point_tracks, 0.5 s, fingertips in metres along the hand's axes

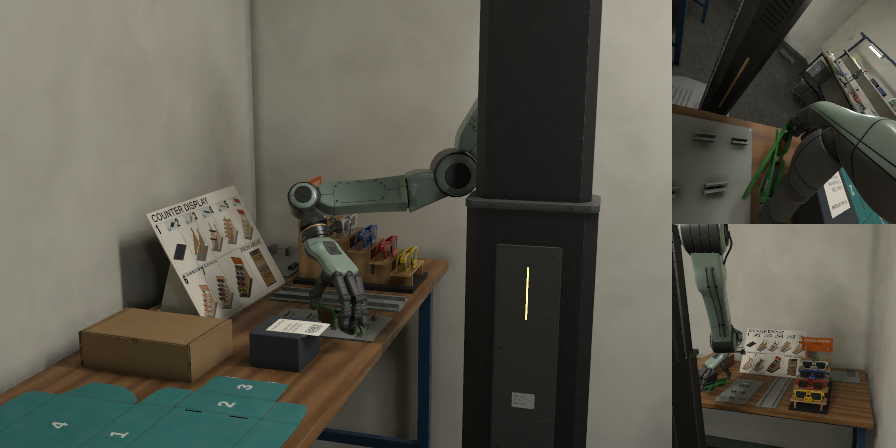R 0 194 1870, -9 99 12, 64 15 -75, 115, tips 20 -19 143, 28 136 144, 5 127 147, -16 127 145. Base. Camera 656, -1 -98 -21
0: (340.3, 257.8, 1.856)
1: (315.8, 304.9, 1.921)
2: (355.5, 319.3, 1.820)
3 thumb: (0.020, -0.019, 0.143)
4 index: (0.028, 0.136, 0.144)
5 middle: (0.005, 0.127, 0.147)
6 ring: (-0.016, 0.127, 0.145)
base: (0.000, 0.000, 0.000)

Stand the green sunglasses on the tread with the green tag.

0: (341.5, 246.6, 1.890)
1: (326.0, 291.0, 1.972)
2: (344.8, 307.8, 1.846)
3 thumb: (0.019, -0.014, 0.144)
4 index: (0.027, 0.124, 0.148)
